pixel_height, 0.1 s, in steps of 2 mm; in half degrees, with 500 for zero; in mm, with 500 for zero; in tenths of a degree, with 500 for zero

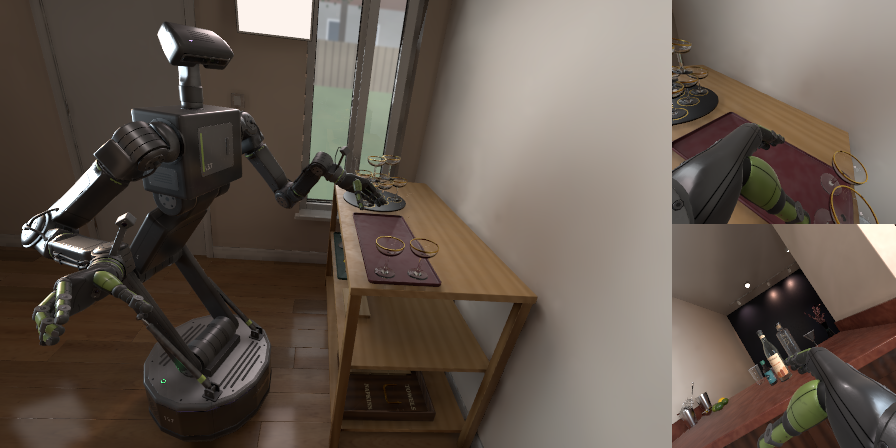R -316 355 379, 81 12 -57, -49 -40 -78, 96, tips 15 -12 123, 21 106 124, 4 106 125, -13 107 122, -28 104 102. L 163 380 1021, 55 63 -55, -70 -1 -71, 96, tips 15 13 123, 21 -102 126, 4 -107 125, -12 -107 122, -28 -105 102. Base. Camera 1386, 4 42 91, 100 -9 0

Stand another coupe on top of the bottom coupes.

R106313515500500500500 L374212496500506499500t500500500i500495498m500499501r500500500l500500500 B500500500
